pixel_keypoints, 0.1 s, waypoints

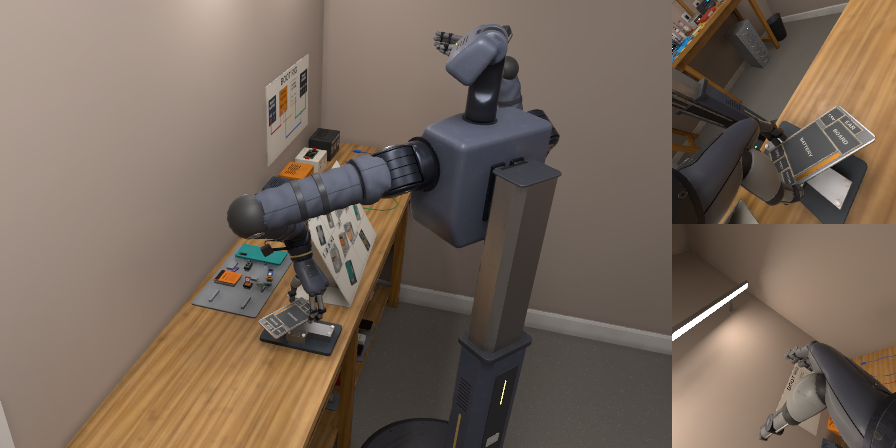R 312 -551 1937, -98 -18 1, 11 -54 84, 96, tips 15 -12 123, 21 106 124, 4 106 125, -13 107 122, -28 104 102. L -89 223 1703, -20 80 56, -67 -53 52, 69, tips 15 -5 124, 23 -89 125, 6 -89 125, -10 -43 56, -22 -42 51. Base. Camera 1135, 4 -87 -50

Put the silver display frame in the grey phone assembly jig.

R641237500 L476577494462612497475641496t501480499i500510500m500511499r500500500l500500500 B499500500
